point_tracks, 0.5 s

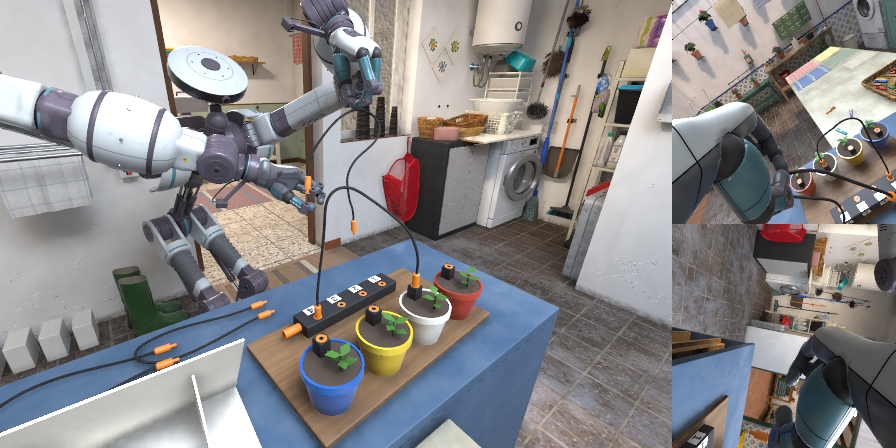R -38 -46 795, 83 55 -12, 37 -37 85, 17, tips 24 32 133, 26 84 135, 9 55 92. L 50 -232 666, 11 96 25, -58 -15 80, 0, tips 24 -48 134, 28 -64 136, 9 -56 79. Base. Camera 455, 0 -92 -39
0: (279.3, 177.6, 0.809)
1: (316.0, 206.7, 0.780)
2: (322.3, 201.7, 0.811)
3: (0.024, 0.032, 0.133)
4: (0.026, 0.084, 0.135)
5: (0.009, 0.055, 0.092)
10: (354.1, 43.7, 0.636)
11: (356.5, 109.3, 0.675)
12: (362.8, 108.0, 0.658)
13: (0.024, -0.048, 0.134)
14: (0.028, -0.064, 0.136)
15: (0.009, -0.056, 0.079)
base: (0.000, 0.000, 0.000)

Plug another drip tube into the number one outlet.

0: (301.4, 183.4, 0.770)
1: (341.0, 213.5, 0.737)
2: (347.2, 207.5, 0.767)
4: (0.025, 0.084, 0.135)
10: (354.2, 43.8, 0.636)
11: (356.4, 109.4, 0.674)
12: (362.8, 108.1, 0.658)
13: (0.028, -0.071, 0.120)
14: (0.033, -0.043, 0.120)
15: (0.009, -0.056, 0.078)
